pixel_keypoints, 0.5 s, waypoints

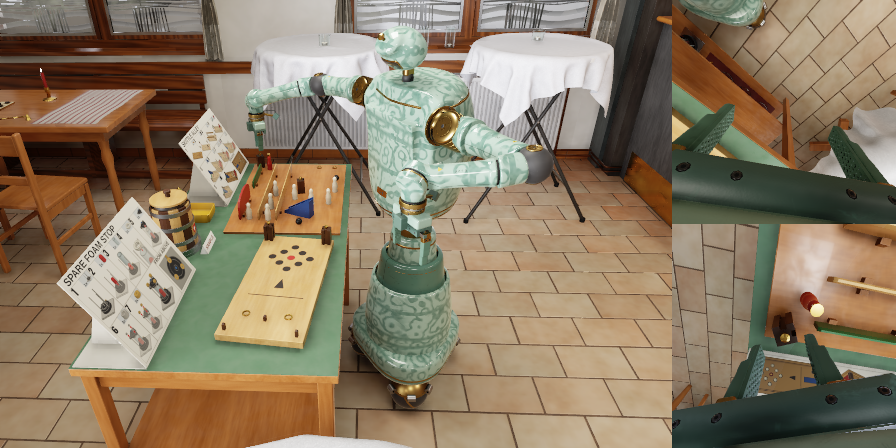R -341 -347 2245, 1 86 51, 36 47 -81, 48. L 197 67 1347, 2 86 51, 47 44 -76, 110. Base. Camera 942, -2 -86 -51

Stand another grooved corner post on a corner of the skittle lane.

R422364514422398514426406514 L575477500 B500500500
